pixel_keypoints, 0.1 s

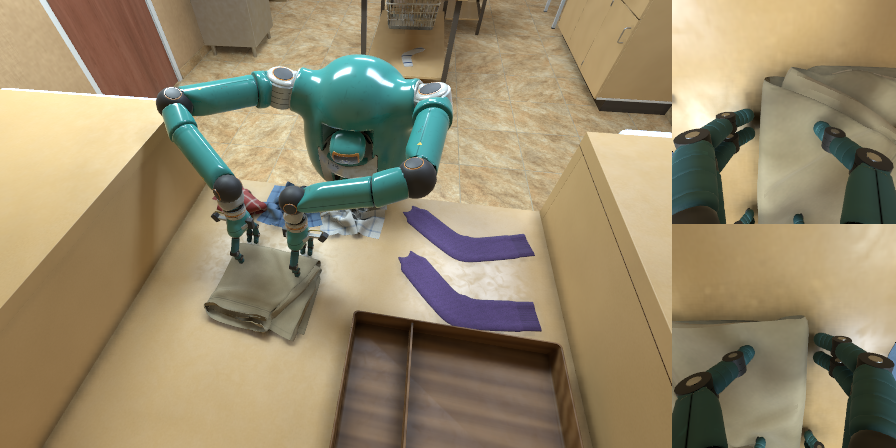R -272 75 1065, 3 71 70, 25 -69 68, 65, tips 0 -42 145, 12 40 146, -12 41 147. L -100 110 1026, 2 72 70, -25 68 -69, 66, tips 0 42 146, 12 -41 147, -12 -41 147. Base. Camera 878, -5 -64 -77

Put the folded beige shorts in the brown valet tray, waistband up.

R402493501404553498417519504t500500500m500500500 L461513502460573498471537504t500500500i500500500m500500500 B500500500
